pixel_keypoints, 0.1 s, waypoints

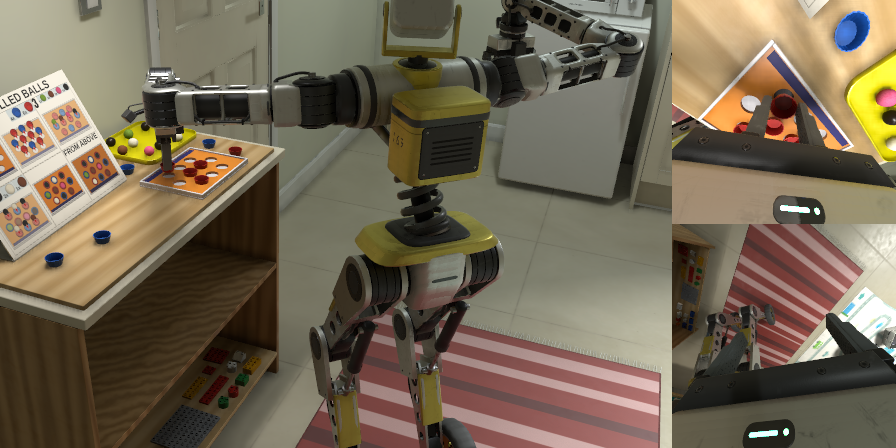R 434 -363 1976, -4 88 48, 92 -15 35, 110. L -419 -154 1913, -4 88 48, -26 -47 84, 35. Base. Camera 851, 4 -88 -48

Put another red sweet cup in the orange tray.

R674218500 L328343503331405501332417504 B500500500
